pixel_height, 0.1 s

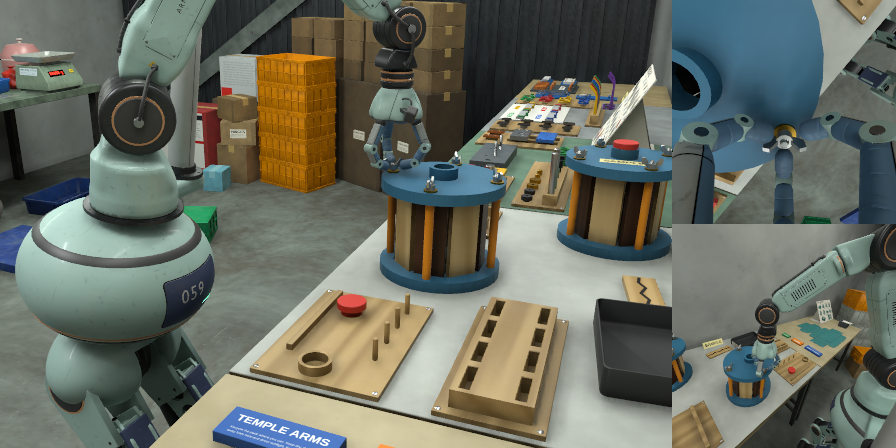R 108 327 1237, -1 100 0, -95 -1 31, 26, tips 0 -19 133, 22 12 133, -16 9 133. Base. Camera 516, 0 33 94, 100 0 0

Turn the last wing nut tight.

R392167189500500500497t500502500i499500500m502499500 B500500500
